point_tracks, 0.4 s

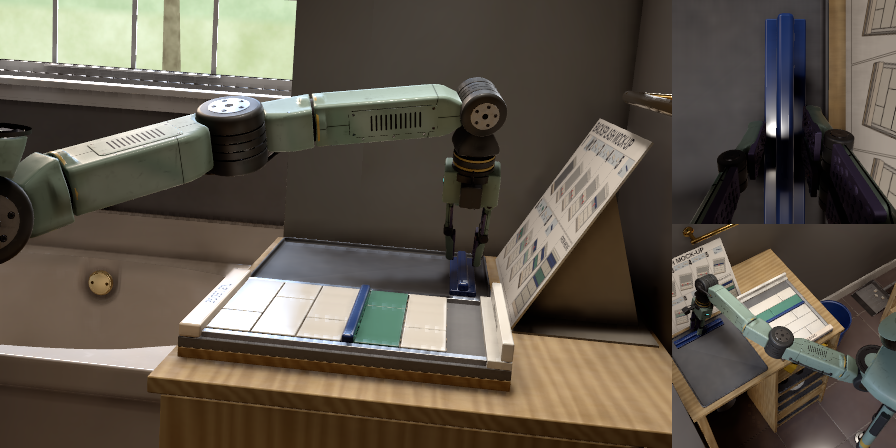R 204 39 1482, -2 86 51, 99 9 -11, 29. Base. Camera 360, 7 -98 -19
0: (470.3, 181.4, 1.420)
1: (447.5, 246.2, 1.484)
2: (478.4, 249.1, 1.479)
base: (0.000, 0.000, 0.000)

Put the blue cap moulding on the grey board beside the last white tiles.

0: (469.7, 189.6, 1.422)
1: (447.8, 254.1, 1.486)
2: (477.3, 256.8, 1.481)
